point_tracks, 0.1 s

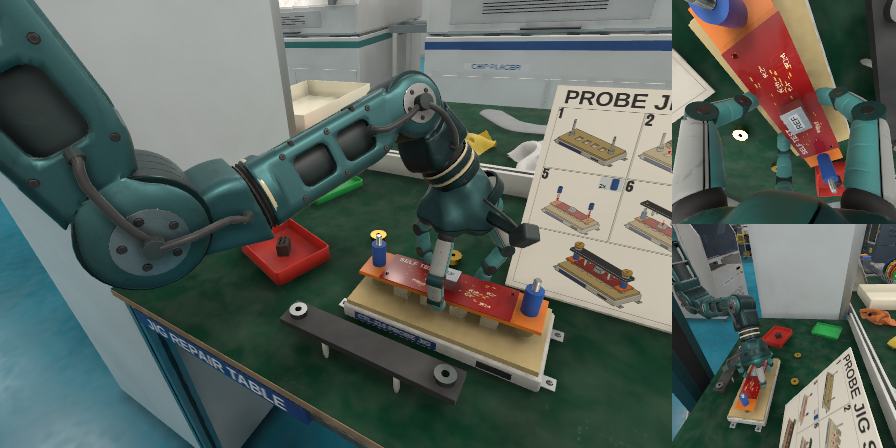R 155 73 505, 8 84 53, -100 5 7, 69, tips 0 -40 152, 42 24 152, -35 20 152. Base. Camera 408, -8 -84 -53
0: (458.4, 199.0, 0.441)
1: (482.9, 275.5, 0.502)
2: (416.4, 277.8, 0.508)
3: (0.000, -0.040, 0.152)
4: (0.042, 0.024, 0.152)
5: (-0.035, 0.020, 0.152)
base: (0.000, 0.000, 0.000)

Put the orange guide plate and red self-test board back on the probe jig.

0: (457.0, 206.3, 0.446)
1: (476.0, 281.2, 0.507)
2: (421.3, 283.2, 0.513)
3: (0.001, -0.036, 0.151)
4: (0.028, 0.016, 0.151)
5: (-0.027, 0.022, 0.151)
base: (0.000, 0.000, -0.001)
